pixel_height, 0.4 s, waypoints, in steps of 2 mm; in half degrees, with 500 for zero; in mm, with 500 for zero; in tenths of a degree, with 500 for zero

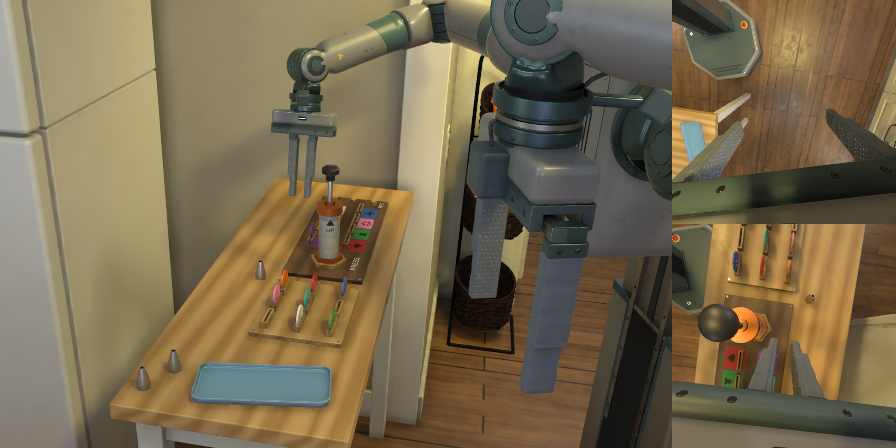R -58 594 1428, -4 97 -25, -98 0 19, 20. L 153 333 519, 0 100 0, 12 0 -99, 128. Base. Camera 1548, 1 42 91, 100 -3 0

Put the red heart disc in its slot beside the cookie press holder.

R301214477500500500500 L507325607500500500500 B500500500
